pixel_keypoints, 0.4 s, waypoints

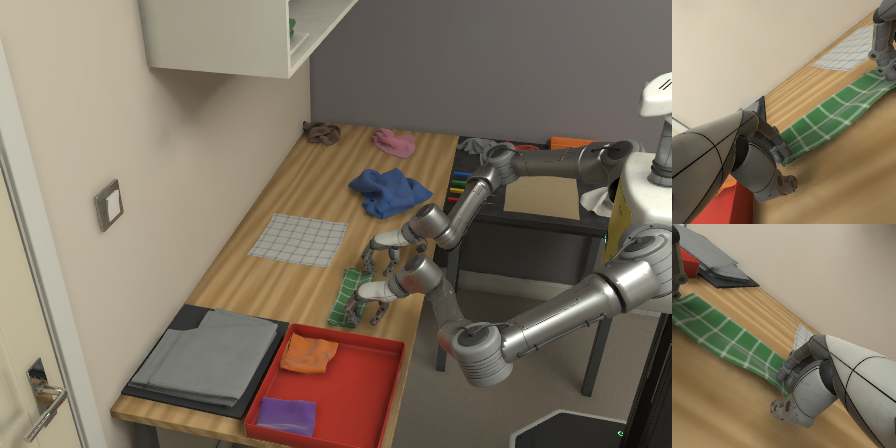R 124 135 1994, -16 82 55, -96 -26 12, 27, tips 15 29 134, 25 72 135, 7 72 135, -11 73 131. L 78 250 1809, -15 82 55, 96 26 -12, 27, tips 15 -29 134, 24 -72 135, 7 -72 135, -11 -72 132. Base. Camera 1195, 0 -85 -53

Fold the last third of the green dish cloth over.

R549509494554563493535557495t500500500i500501500r500500500 L536576494541633493523628494t500501500i500500500m500499500r500501500 B500500500
